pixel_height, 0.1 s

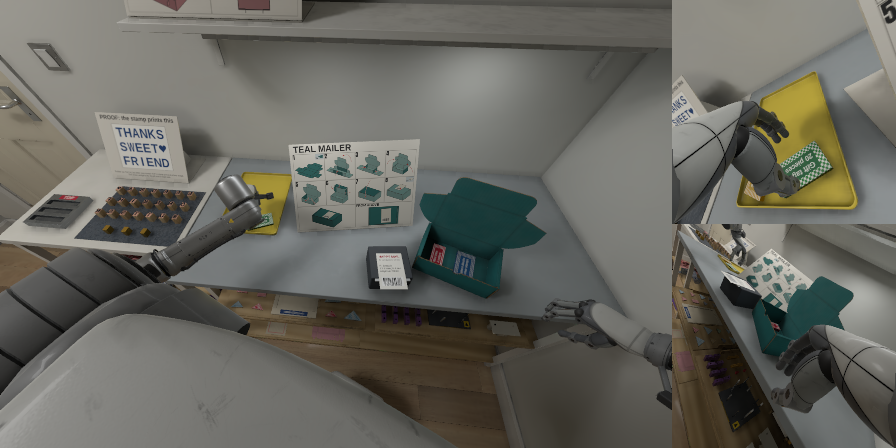R 546 631 178, -14 96 24, -48 -28 83, 28, tips 15 28 134, 26 72 135, 7 72 135, -11 43 71. L -284 658 576, -1 100 2, 27 2 -96, 64, tips 12 -11 134, 26 -91 136, 7 -91 135, -11 -44 71. Base. Head 28 52. Camera 717, 0 79 62, 100 0 0

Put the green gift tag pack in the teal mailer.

R556324086500500500500t500500500m500500500r500501500 L258211053500499500501t500500500i500500500m500500500r500500500 B500500500 E500500
